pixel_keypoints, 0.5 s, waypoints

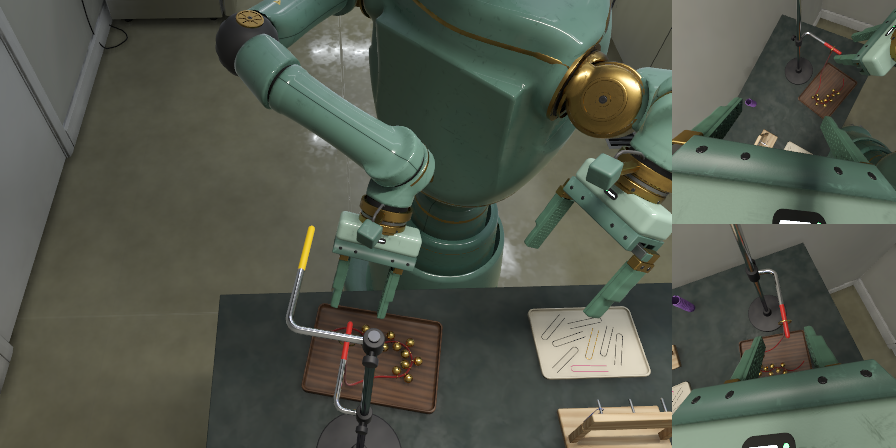R 33 111 837, -23 91 33, -97 -24 -2, 56. L 267 54 694, -43 78 46, -31 -61 73, 110. Camera 1002, 0 -58 -82

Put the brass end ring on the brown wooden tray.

R542511500546636499494617500 L794445500696516500761627500
